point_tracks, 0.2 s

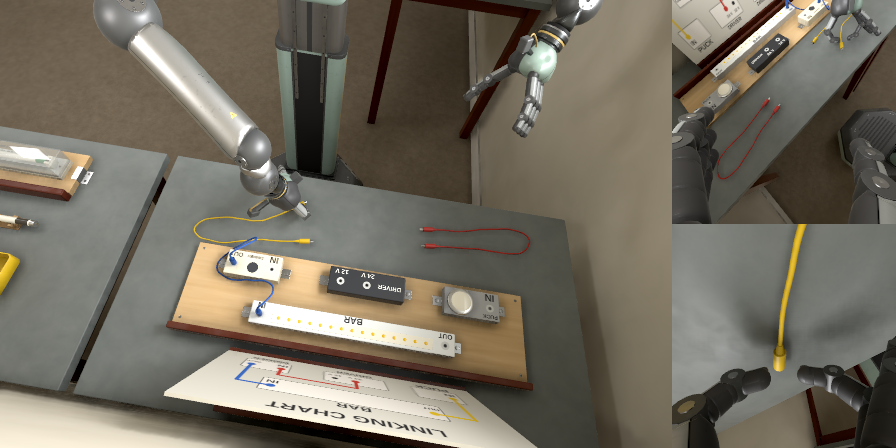R -100 -58 968, 23 16 96, -61 -74 27, 22, tips 0 -21 129, 23 99 132, 0 19 131, -23 102 129. L 347 -247 799, -52 76 40, -53 -65 55, 126, tips 0 76 145, 23 -74 147, 0 -74 147, -23 -74 147. Base. Camera 1722, 6 -45 -89
0: (279.6, 189.6, 0.852)
1: (301.6, 206.7, 0.962)
2: (292.2, 195.0, 0.973)
3: (0.000, -0.021, 0.129)
4: (0.023, 0.099, 0.132)
5: (0.000, 0.019, 0.131)
6: (-0.023, 0.102, 0.129)
10: (534.9, 57.4, 0.751)
11: (469.9, 93.9, 0.839)
12: (521.6, 126.1, 0.759)
13: (0.000, 0.076, 0.145)
14: (0.023, -0.074, 0.147)
15: (0.000, -0.074, 0.147)
16: (-0.023, -0.074, 0.147)
base: (0.000, 0.000, 0.000)

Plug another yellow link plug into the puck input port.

0: (278.8, 186.0, 0.838)
1: (301.2, 203.8, 0.947)
2: (291.6, 191.9, 0.959)
4: (0.023, 0.101, 0.130)
10: (534.9, 57.4, 0.751)
11: (469.9, 93.8, 0.839)
12: (521.6, 126.1, 0.759)
